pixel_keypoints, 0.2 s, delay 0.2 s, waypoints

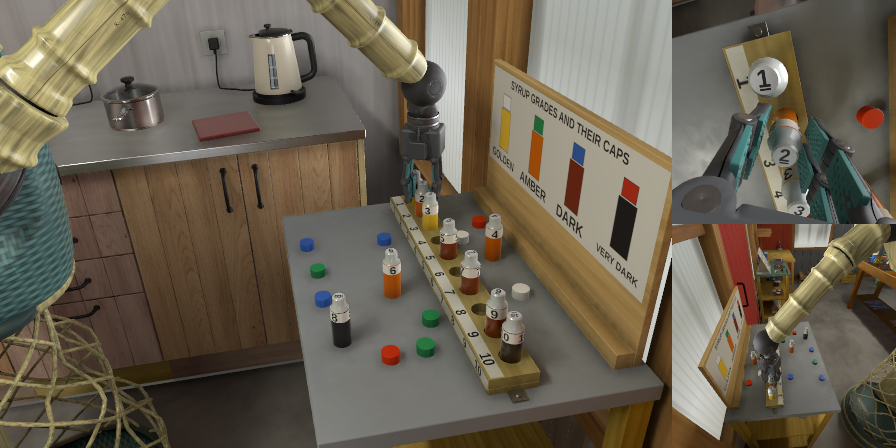R 181 -66 1237, 6 87 48, 93 12 -34, 39. Base. Camera 1497, -7 -87 -49

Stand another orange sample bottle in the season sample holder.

R585352489571432490599437489 B500500500
